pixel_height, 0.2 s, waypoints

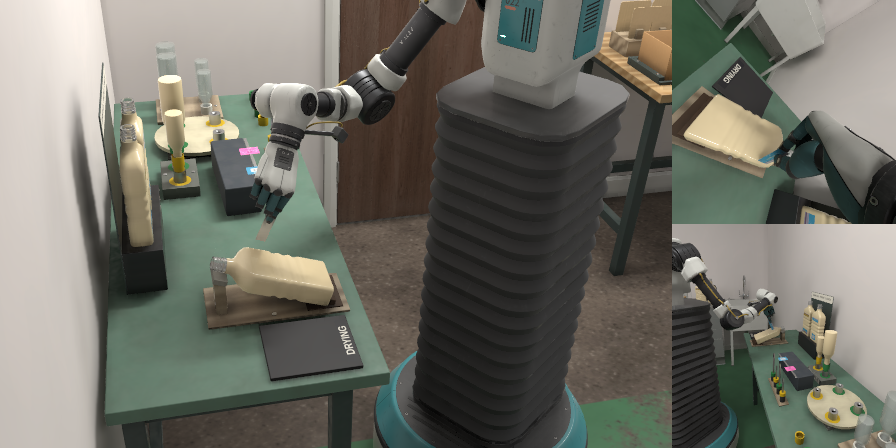R -118 806 1313, -35 94 3, 7 5 -100, 0, tips 15 39 124, 17 51 125, 6 44 68, -10 41 61, -21 40 55. Base. Camera 987, 1 53 85, 100 -1 0

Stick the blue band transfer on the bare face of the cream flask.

R269215181500500500500t501504499i501497499m500500500r500500500l501500500 B500500500
